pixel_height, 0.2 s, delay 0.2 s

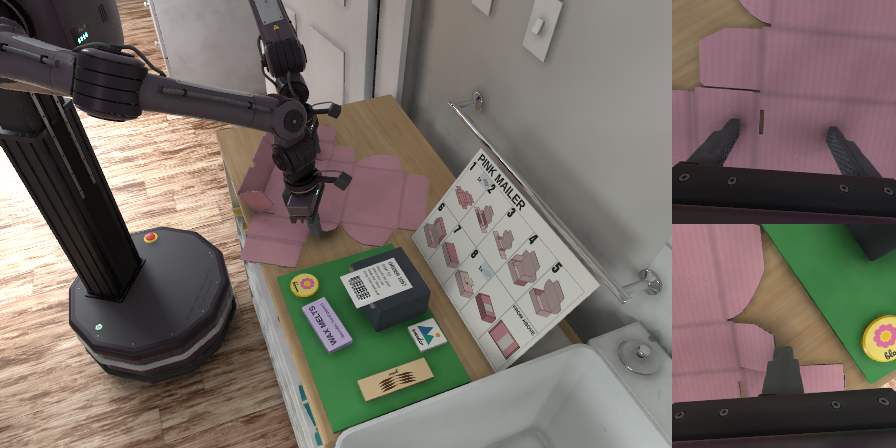R -43 839 749, 17 98 -4, -19 -1 -98, 0. L -61 869 1000, 18 98 -3, -19 0 -98, 96. Base. Camera 885, 0 74 67, 100 0 0

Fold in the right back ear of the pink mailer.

R317219062508499499500 L310165000501501501501 B500500500
